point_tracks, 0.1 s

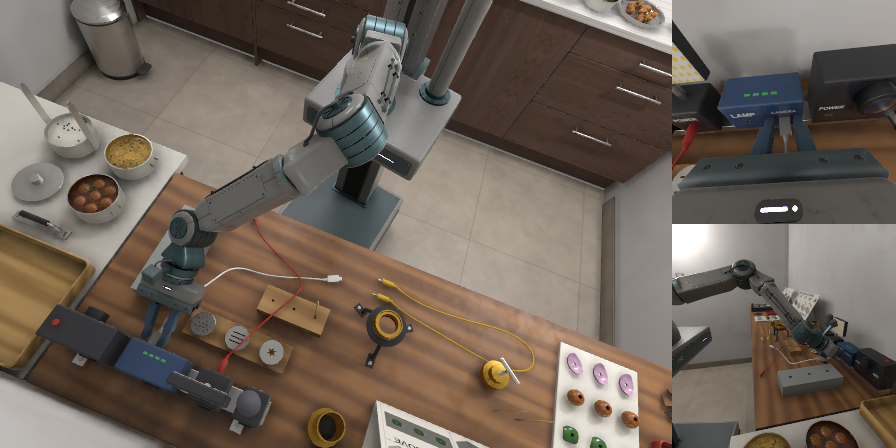R -352 217 766, -36 93 9, -93 -37 5, 27. Base. Camera 881, 14 -46 -88
0: (175.0, 277.7, 0.754)
1: (166.0, 338.4, 0.764)
2: (144.3, 329.3, 0.767)
base: (0.000, 0.000, 0.000)

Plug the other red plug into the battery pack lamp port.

0: (175.0, 276.1, 0.753)
1: (166.1, 337.0, 0.763)
2: (144.3, 327.9, 0.765)
base: (0.000, 0.000, -0.001)
